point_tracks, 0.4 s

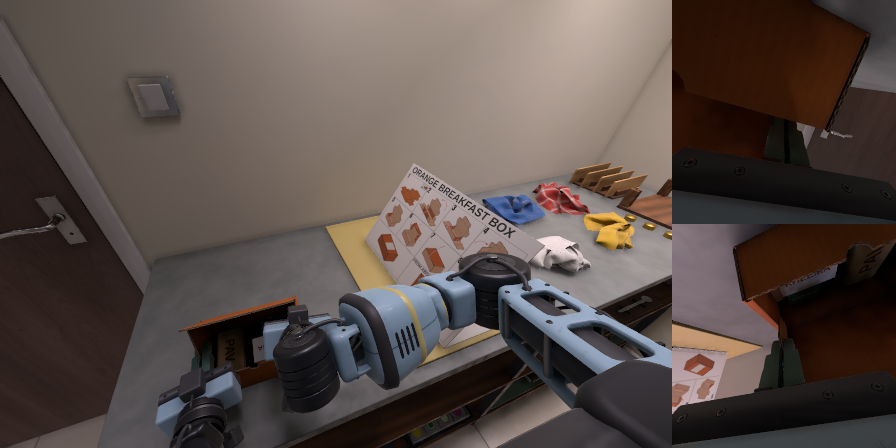R -82 191 518, -22 7 97, -97 6 -23, 2. L -256 244 494, -41 -37 83, -90 33 -29, 3. Base. Head -19 35. Camera 1399, 0 -82 -58
0: (299.6, 339.5, 0.402)
1: (299.9, 316.9, 0.521)
2: (288.7, 318.5, 0.516)
10: (200.4, 411.0, 0.394)
11: (196.2, 352.5, 0.491)
12: (208.5, 346.9, 0.498)
base: (0.000, 0.000, 0.000)
head: (-0.334, 0.615)

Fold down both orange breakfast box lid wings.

0: (298.6, 337.0, 0.398)
1: (302.8, 315.4, 0.518)
2: (284.0, 318.3, 0.510)
10: (201.3, 411.4, 0.395)
11: (196.8, 353.1, 0.492)
12: (209.7, 347.4, 0.499)
